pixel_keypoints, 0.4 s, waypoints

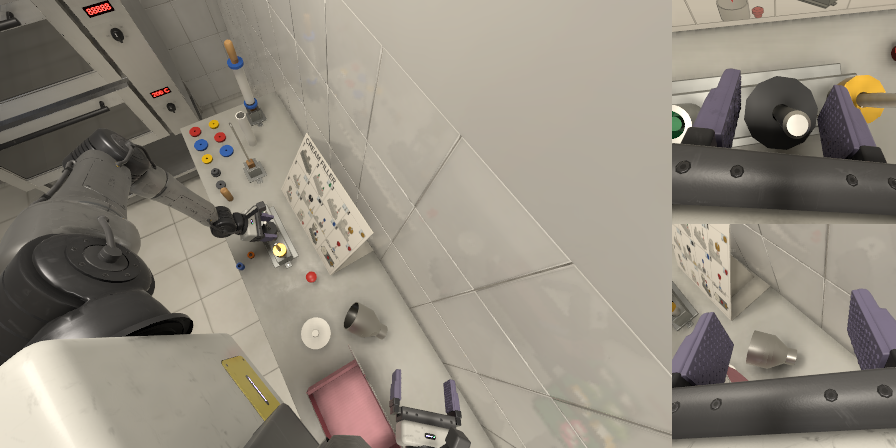R 174 318 538, 16 -73 66, 98 16 -6, 94. L -232 14 942, 66 11 74, 24 91 -35, 63. Base. Head 45 69. Camera 1011, 0 -36 -93

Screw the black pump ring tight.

R589851499 L407516484441515505425492496 B500500500 E499500
